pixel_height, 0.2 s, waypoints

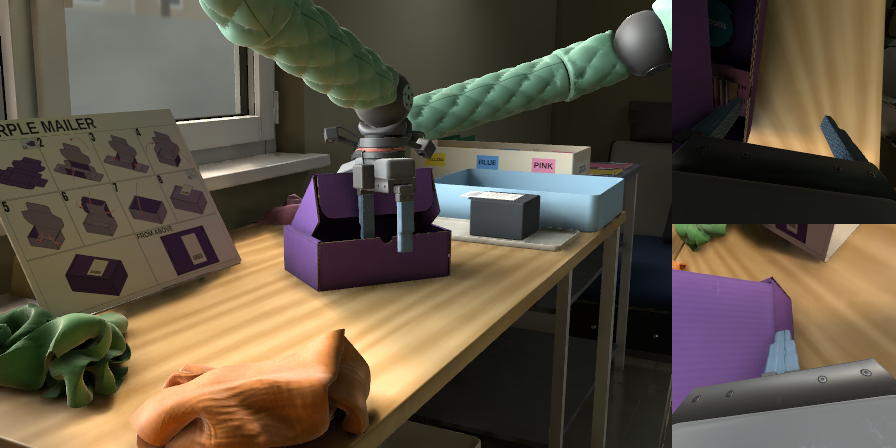R -2 261 1365, -47 71 -52, -49 29 82, 0. L 74 253 1170, 3 100 -7, 41 -8 -91, 110. Base. Camera 338, 0 19 98, 100 0 0

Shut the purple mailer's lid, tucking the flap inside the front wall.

R334219077500500500500 L386239084497500498501 B500500500
